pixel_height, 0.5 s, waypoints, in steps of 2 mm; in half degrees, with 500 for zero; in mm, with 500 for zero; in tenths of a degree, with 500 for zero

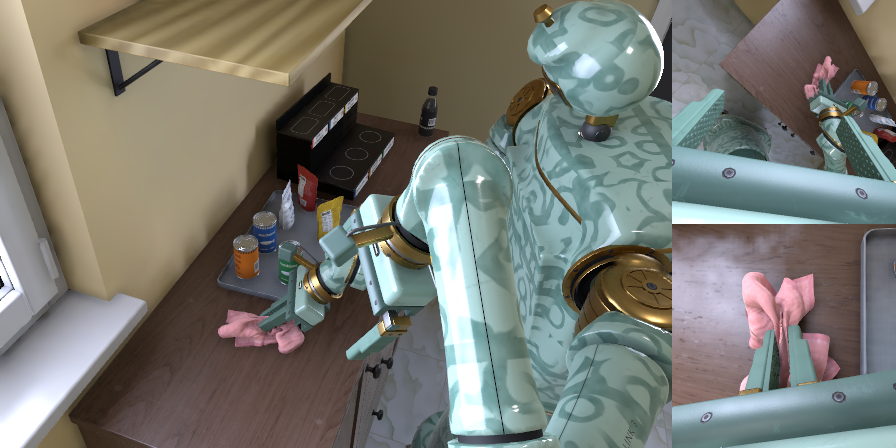R -80 772 669, -70 71 0, -1 0 100, 10. L 38 451 425, -38 90 21, -21 -30 93, 110. Base. Camera 1609, 3 63 78, 100 -5 0

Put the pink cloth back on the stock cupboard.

R269318420500500500561 L347298579 B500500500
